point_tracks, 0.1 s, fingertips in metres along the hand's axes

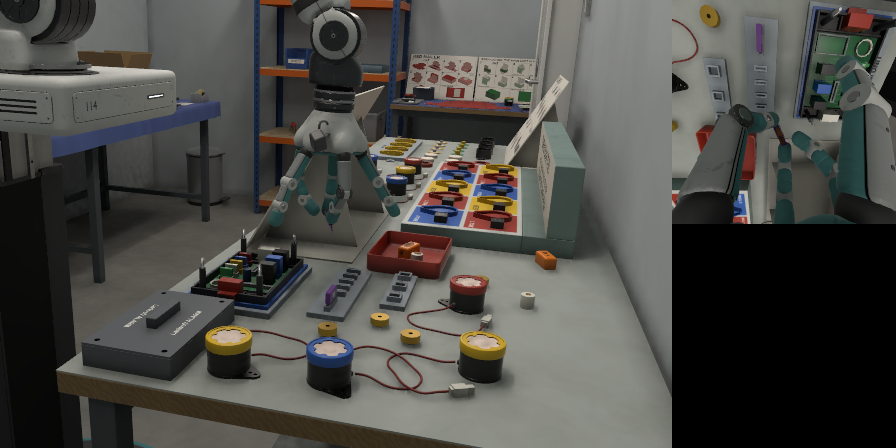R -16 -21 990, -8 96 27, -44 -28 85, 28, tips 0 -23 146, 90 -29 145, 11 15 144, -13 20 147, -100 -33 140. Base. Camera 1168, 4 -96 -28
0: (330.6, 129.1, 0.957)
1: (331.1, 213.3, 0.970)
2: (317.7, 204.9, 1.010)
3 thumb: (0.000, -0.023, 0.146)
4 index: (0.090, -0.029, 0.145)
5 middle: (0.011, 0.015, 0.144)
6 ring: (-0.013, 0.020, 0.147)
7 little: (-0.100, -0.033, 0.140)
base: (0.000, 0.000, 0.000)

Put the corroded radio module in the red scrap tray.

0: (365.5, 128.1, 0.980)
1: (369.4, 208.6, 1.002)
2: (354.1, 204.2, 1.024)
3 thumb: (0.000, -0.017, 0.143)
5 middle: (0.011, 0.015, 0.143)
6 ring: (-0.009, 0.011, 0.143)
